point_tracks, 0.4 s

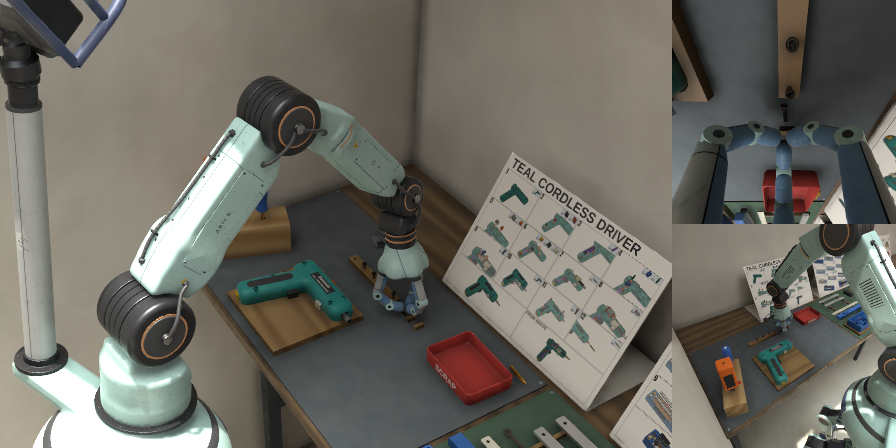R 138 165 1859, 11 88 46, 99 -10 -3, 8, tips 0 -12 132, 10 6 132, -11 6 132. Base. Camera 1263, 0 -80 -59
0: (401.5, 254.7, 1.804)
1: (398.9, 309.0, 1.859)
2: (413.4, 307.6, 1.858)
3: (0.000, -0.012, 0.132)
4: (0.010, 0.006, 0.132)
5: (-0.011, 0.006, 0.132)
base: (0.000, 0.000, 0.000)

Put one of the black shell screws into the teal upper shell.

0: (386.5, 245.7, 1.840)
1: (394.4, 305.0, 1.868)
2: (408.7, 301.3, 1.867)
3: (0.000, -0.013, 0.132)
4: (0.011, 0.006, 0.132)
5: (-0.011, 0.006, 0.133)
base: (0.000, 0.000, 0.001)
